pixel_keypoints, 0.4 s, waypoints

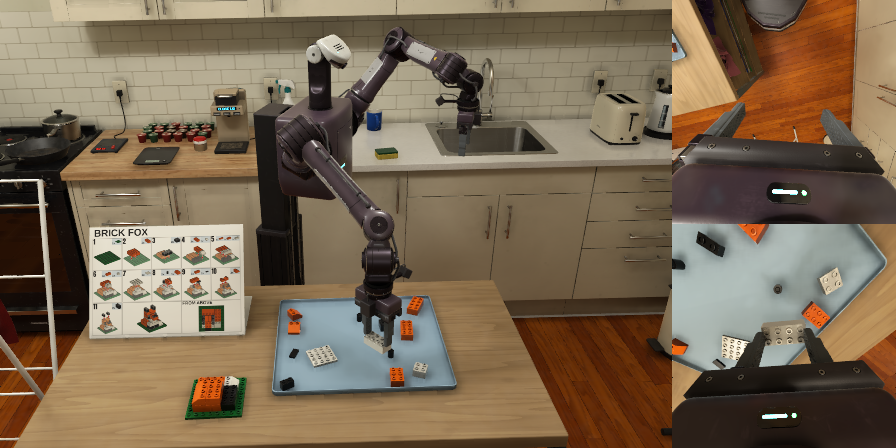R 101 268 1454, 2 90 44, 68 31 -66, 56. L 412 -250 1927, 1 89 45, 30 -43 85, 110. Base. Camera 993, -2 -90 -44

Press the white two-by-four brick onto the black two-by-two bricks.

R482612469477664472490688469 L629328500629373500624393500 B500500500
